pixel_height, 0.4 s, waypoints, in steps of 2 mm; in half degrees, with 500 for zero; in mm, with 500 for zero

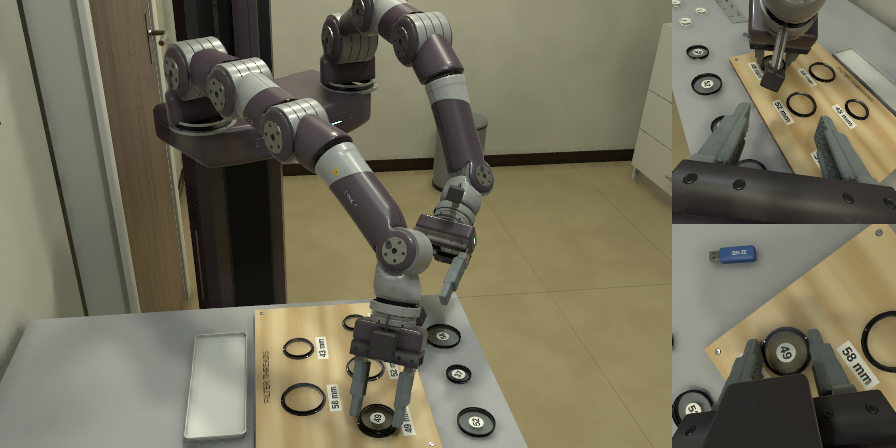R 58 675 702, -17 87 -47, -94 0 34, 50. L 136 600 896, -43 48 -76, -87 0 49, 68. Camera 1491, 0 48 88, 100 0 0

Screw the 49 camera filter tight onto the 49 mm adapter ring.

R377412408499488500511 L421287445500500500500
